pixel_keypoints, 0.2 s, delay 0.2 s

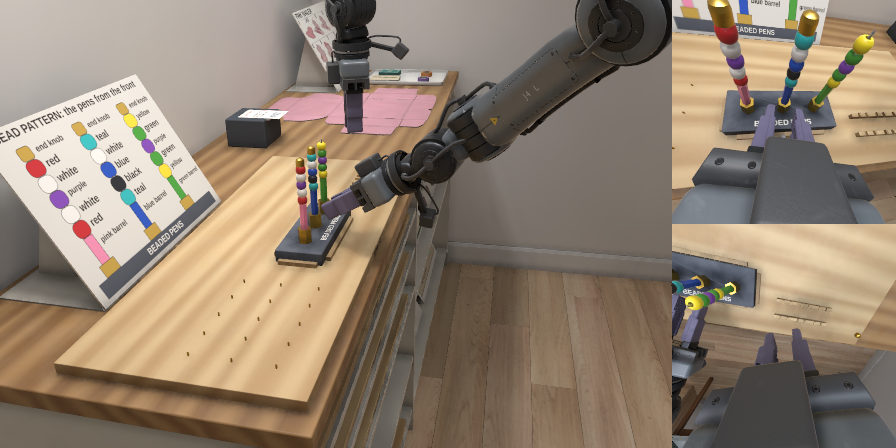R 33 -189 1169, 4 90 43, -11 -42 90, 24. L 0 -31 1050, -74 34 58, 45 -40 80, 26. Base. Camera 502, -4 -91 -42

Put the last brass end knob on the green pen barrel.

R533268575537362573531353570 L555430500 B500500500
